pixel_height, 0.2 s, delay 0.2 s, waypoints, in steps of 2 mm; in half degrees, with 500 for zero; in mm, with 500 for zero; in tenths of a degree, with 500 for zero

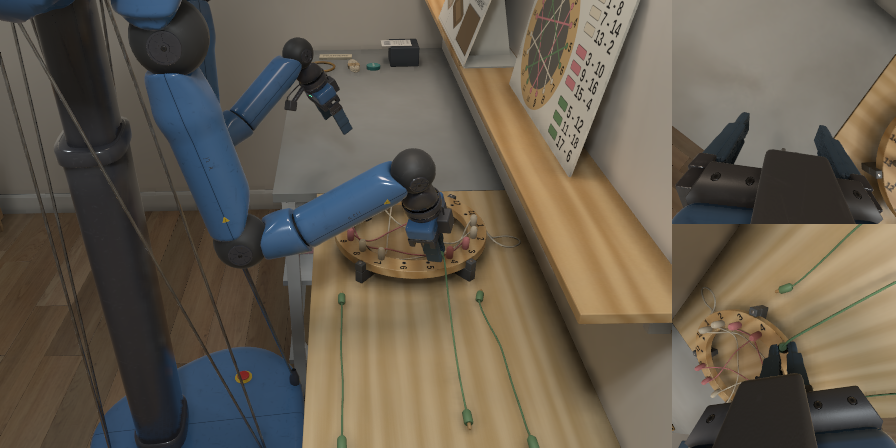R 175 709 1026, 26 93 27, -32 35 -88, 13. L -14 675 1588, 40 89 24, 47 3 -88, 94. Base. Camera 1578, -1 53 85, 100 2 0

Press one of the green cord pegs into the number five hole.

R425240433470460461487 L336120452500501500500 B500500500
